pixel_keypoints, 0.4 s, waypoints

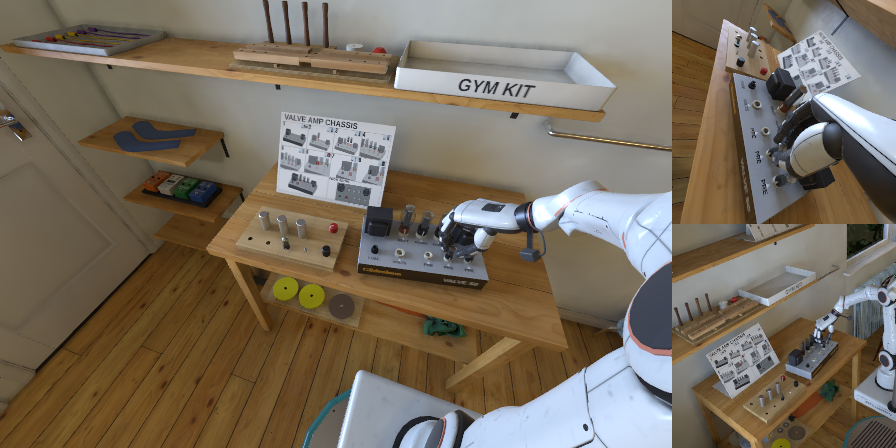R 327 67 707, -4 63 78, -66 -60 45, 14, tips 22 49 176, 34 84 178, 9 85 178, -14 61 79, -31 59 72. Base. Head 19 47. Camera 680, 0 -68 -73

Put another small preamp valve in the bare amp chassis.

R637493500624543496610527504t499493500i499506500m500506500r500497511l501497509 B500500500 E500500
